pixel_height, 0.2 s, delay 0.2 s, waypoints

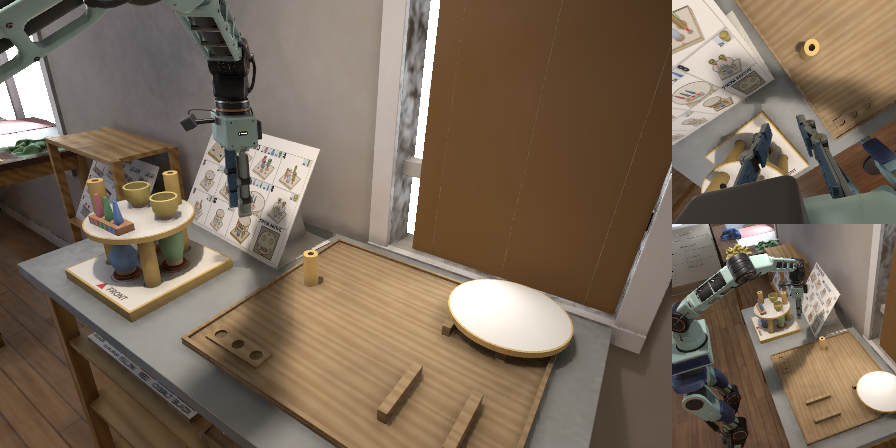R -194 344 810, -1 100 -1, 53 -1 -85, 46. Base. Camera 539, 1 44 90, 100 -2 0

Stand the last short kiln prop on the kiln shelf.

R281218162501500499500 B500499500
